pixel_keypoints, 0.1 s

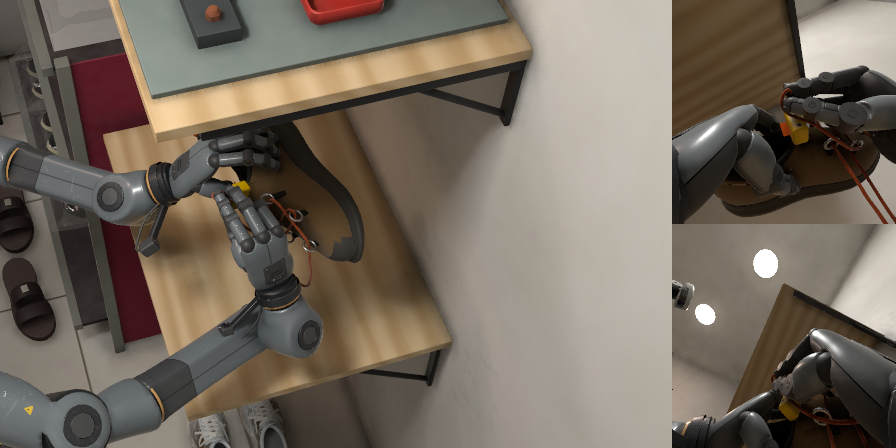R -151 -33 1536, -50 -86 14, 21 -27 -94, 0, tips 19 37 124, 24 54 126, 6 52 125, -14 43 56. L -101 -72 1599, 97 9 22, -23 63 74, 57, tips 12 -6 123, 26 -77 124, 6 -82 124, -16 -86 121. Camera 1558, 5 -59 -81

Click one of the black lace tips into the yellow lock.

R431575500388466500390460500t502529487i498479492m500485491r500500500 L346410500425443497433400504t509447484i498524494m500511498r501508499
